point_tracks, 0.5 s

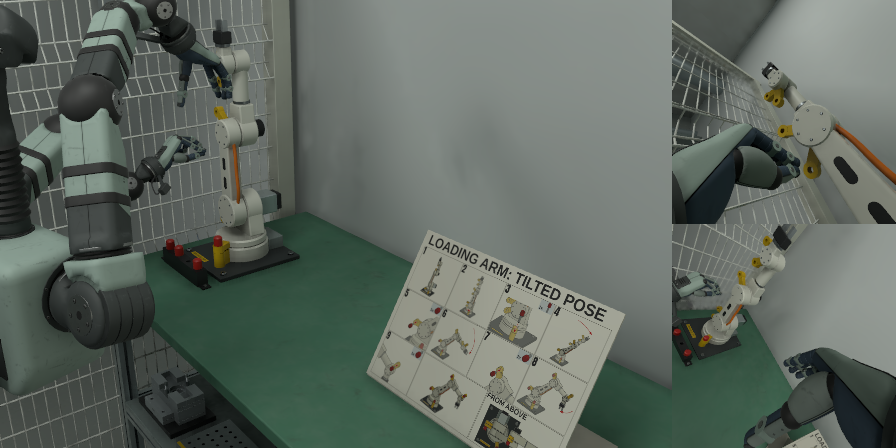R -257 -241 1398, 1 93 37, 62 -29 73, 81, tips 13 -10 103, 18 89 104, 3 90 105, -11 90 102. L -335 -182 1821, 79 1 61, -8 99 10, 0, tips 12 -34 104, 19 -40 105, 6 -41 105, -9 -34 51. Base. Camera 1657, -1 -93 -37
0: (195.5, 31.9, 1.354)
1: (179.8, 101.0, 1.362)
2: (219.8, 92.2, 1.435)
3: (0.013, -0.010, 0.103)
4: (0.018, 0.089, 0.104)
5: (0.003, 0.090, 0.105)
6: (-0.011, 0.090, 0.102)
10: (154.4, 146.2, 1.747)
11: (199.7, 153.6, 1.821)
12: (200.2, 145.5, 1.820)
13: (0.012, -0.034, 0.104)
14: (0.019, -0.040, 0.105)
15: (0.006, -0.041, 0.105)
16: (-0.009, -0.034, 0.051)
base: (0.000, 0.000, 0.000)

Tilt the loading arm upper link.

0: (195.5, 31.9, 1.354)
1: (179.8, 101.0, 1.361)
2: (219.7, 92.2, 1.434)
10: (165.3, 143.1, 1.773)
11: (210.5, 140.0, 1.842)
12: (209.3, 132.0, 1.838)
13: (0.013, -0.038, 0.103)
14: (0.019, -0.041, 0.105)
15: (0.005, -0.039, 0.104)
16: (-0.009, -0.035, 0.051)
